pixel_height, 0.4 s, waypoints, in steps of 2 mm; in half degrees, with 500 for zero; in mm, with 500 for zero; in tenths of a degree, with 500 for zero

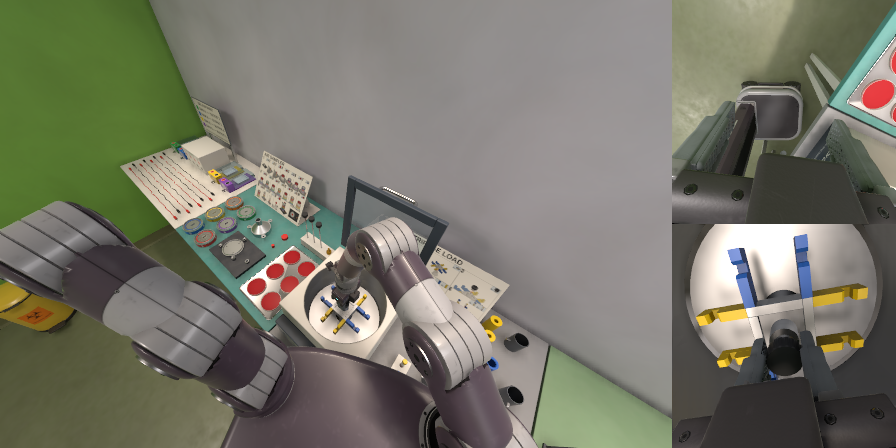R 34 785 348, 0 100 0, -66 0 -75, 33. L -424 671 202, -1 100 0, 43 0 90, 94. Base. Camera 1738, 0 73 68, 100 0 0

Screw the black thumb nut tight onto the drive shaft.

R344301476500516500513 L184333533 B500500500
